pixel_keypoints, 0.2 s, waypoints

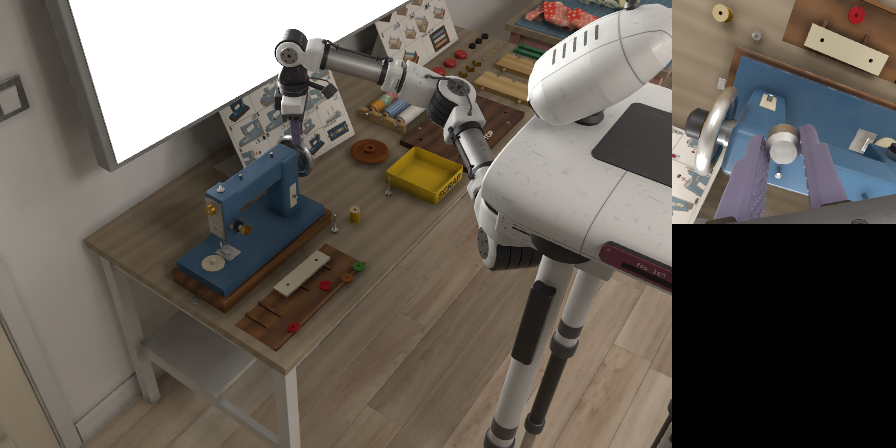R -90 -207 1638, 2 75 66, -7 66 -75, 24. Base. Camera 1266, 0 -75 -66

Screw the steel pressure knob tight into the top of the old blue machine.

R443302486447363485447377488 B500500500
